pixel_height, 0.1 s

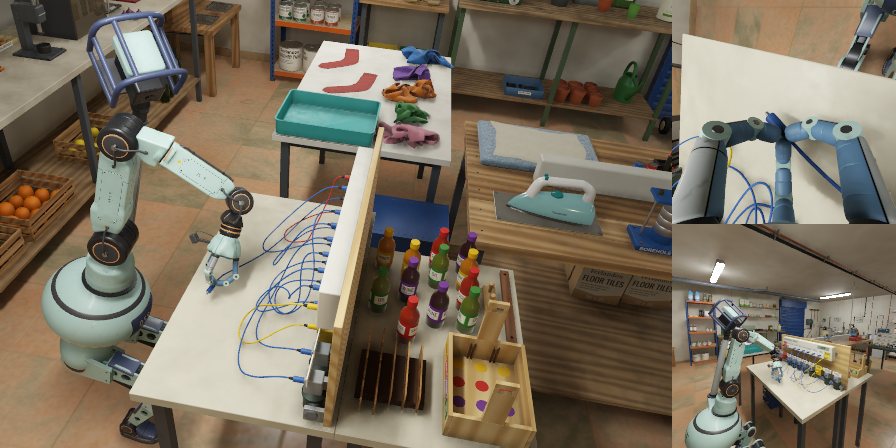R -261 1125 1174, -24 83 -50, 35 56 75, 6, tips 0 -12 131, 10 4 132, -9 4 132. Base. Camera 1165, 5 60 80, 100 -8 0

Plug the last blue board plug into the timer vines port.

R213280053500500500494t500501500i493497495m507497495 B500500500
